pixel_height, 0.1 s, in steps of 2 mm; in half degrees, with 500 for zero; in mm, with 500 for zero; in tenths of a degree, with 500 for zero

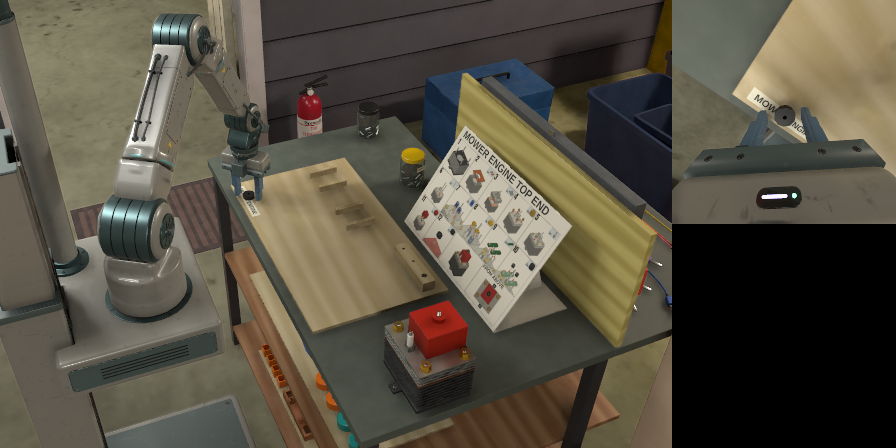R -221 1185 1616, 0 100 0, 93 0 -37, 48. Base. Camera 1926, 0 62 78, 100 0 0

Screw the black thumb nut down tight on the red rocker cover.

R247192370500500500471 B500500500
